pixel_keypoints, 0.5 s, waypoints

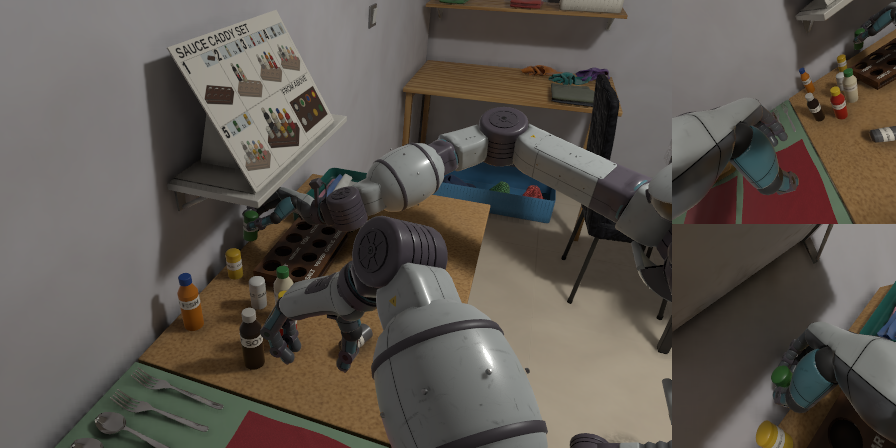R -209 -11 1242, -89 45 1, -25 -52 82, 30, tips 21 33 153, 30 82 154, 6 84 154. L -28 191 738, 0 85 53, 94 18 -29, 61, tips 21 -17 153, 30 -99 155, 6 -99 155. Base. Camera 768, 0 -85 -53

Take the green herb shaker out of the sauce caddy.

R460457498417493502416483492t503517496i500490497m500494498 L478597500t500500500i500500500 B500500500
